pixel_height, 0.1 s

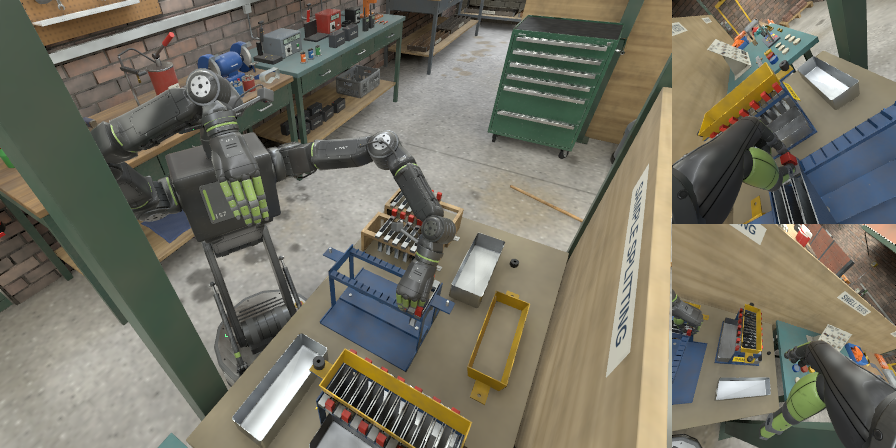R -190 460 598, 0 100 0, 45 0 -90, 96, tips 15 -12 123, 21 106 124, 4 106 125, -13 107 122, -28 104 102. L 146 823 596, -3 100 2, 56 0 83, 2, tips 15 -35 124, 16 -59 126, 7 -45 63, -10 -43 56, -22 -41 51. Base. Camera 1024, -3 67 75, 100 5 0

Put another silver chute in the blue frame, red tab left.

R252199564500500500500 L404302201500500500498t501491497i501510496m500500500r500500500l501501501 B500500500
